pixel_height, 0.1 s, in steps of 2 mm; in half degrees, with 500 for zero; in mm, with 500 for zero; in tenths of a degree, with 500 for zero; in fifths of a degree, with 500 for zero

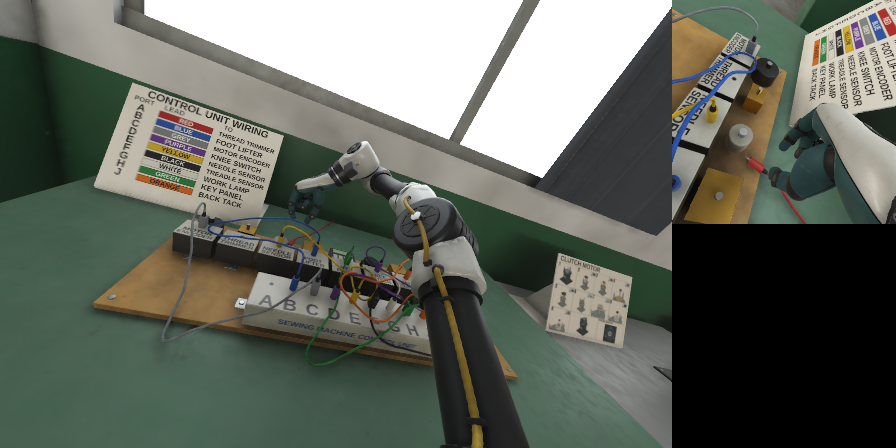R -8 267 561, 2 99 -11, -99 3 10, 11, tips 15 29 124, 15 67 126, 6 43 74, -10 40 66, -22 39 59. Base. Head -52 10. Camera 371, 14 41 90, 94 -33 0

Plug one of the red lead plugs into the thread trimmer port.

R299220044494516504500t500500500i501500500m500500499r500500500l500500500 B500500500
